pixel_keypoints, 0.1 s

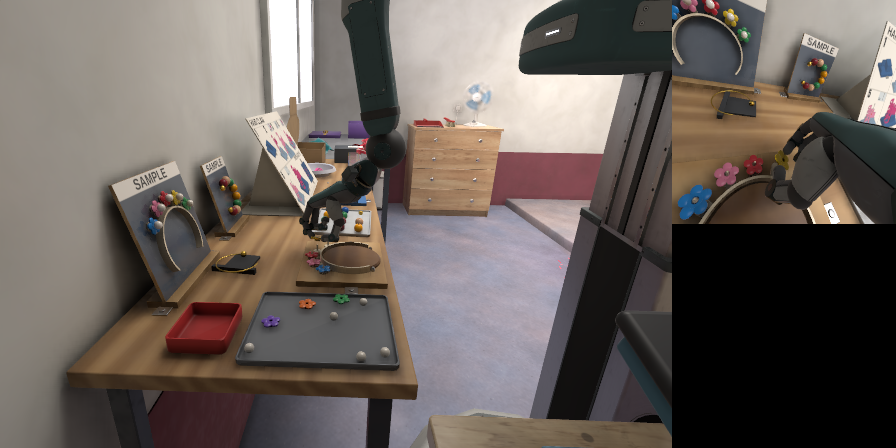R -39 38 761, -18 98 7, -76 -19 63, 12, tips 18 27 106, 18 64 108, 6 44 70. Base. Camera 327, 1 -94 -34

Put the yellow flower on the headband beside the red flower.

R491441501485527505476523499t500501500i500498499m500500500 B500500500
